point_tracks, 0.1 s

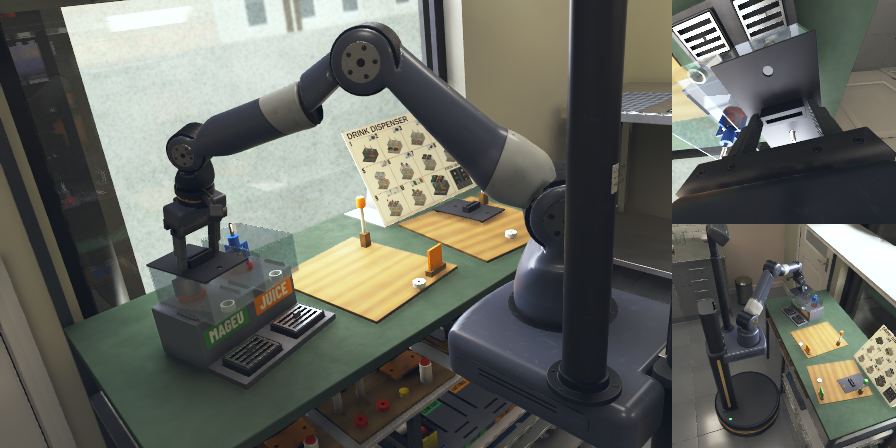R -264 59 1044, -9 85 52, -61 37 -71, 67. Base. Camera 620, -13 -92 -37
0: (194.3, 199.0, 0.982)
1: (214.5, 244.8, 1.075)
2: (179.0, 263.2, 1.013)
base: (0.000, 0.000, 0.000)

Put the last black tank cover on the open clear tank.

0: (193.6, 196.3, 0.980)
1: (213.9, 242.3, 1.072)
2: (178.2, 260.6, 1.011)
